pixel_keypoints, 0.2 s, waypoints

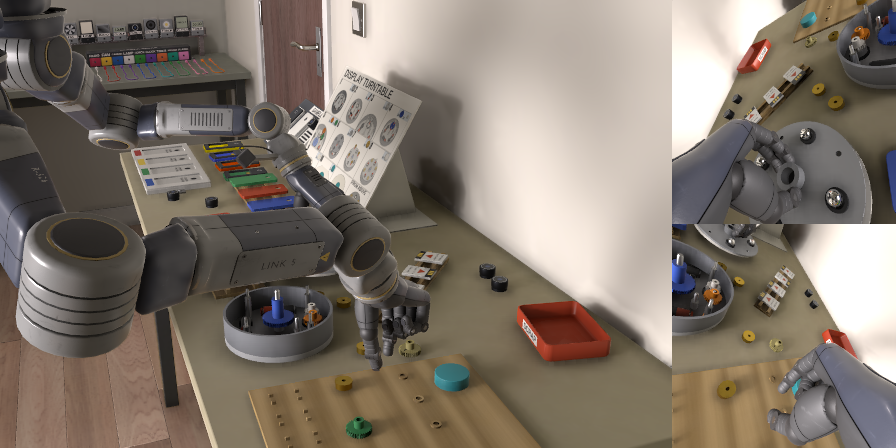R 60 165 1016, 3 93 36, 47 -33 82, 10, tips 15 29 124, 16 65 126, 6 43 74, -10 40 66, -21 39 60. L -31 36 1425, 2 93 37, -81 -20 55, 24, tips 16 -27 124, 24 -66 125, 5 -65 125, -10 -43 56, -22 -42 51. Base. Camera 596, -2 -93 -36

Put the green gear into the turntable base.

R533590454529730457537714455t500500500i500500500m500500499r500500500l500500500 L480434500475526497489532503t502471490i498513496m500515494r500500500l501501501
